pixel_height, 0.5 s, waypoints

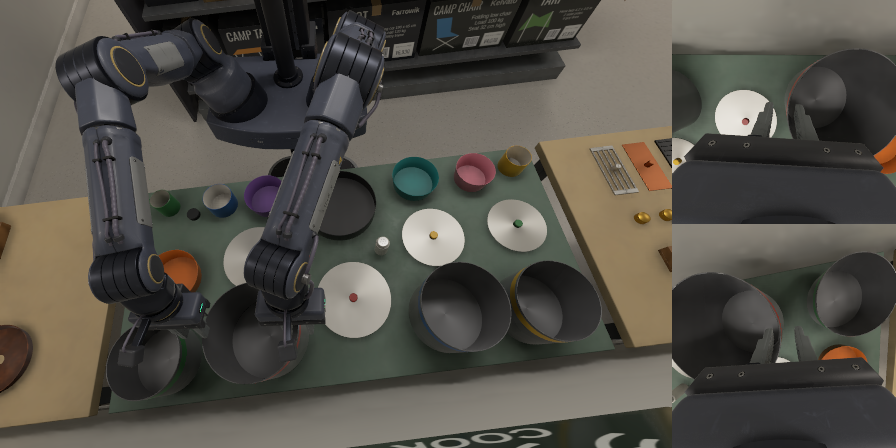R -304 629 50, 1 97 -26, -100 0 -3, 30. L -96 628 56, 1 97 -26, -100 0 -3, 30. Base. Camera 831, -4 92 40, 100 4 0

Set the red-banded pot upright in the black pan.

R197331171 L304327172 B500500500
